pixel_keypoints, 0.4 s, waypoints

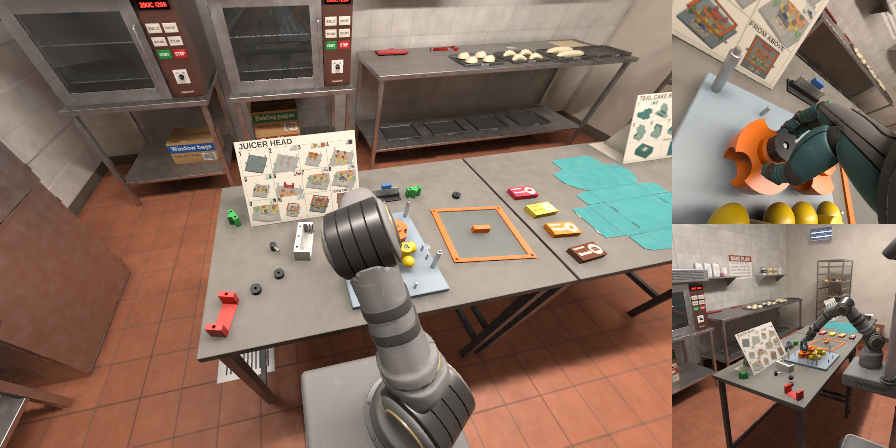R 100 22 840, -1 70 71, 28 -68 68, 37, tips 12 16 104, 18 65 105, 4 64 105. Base. Head -12 47. Camera 713, 0 -68 -73

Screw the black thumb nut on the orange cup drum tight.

R533464491533512503526499487t501512498i500492499m500495499 B500500500
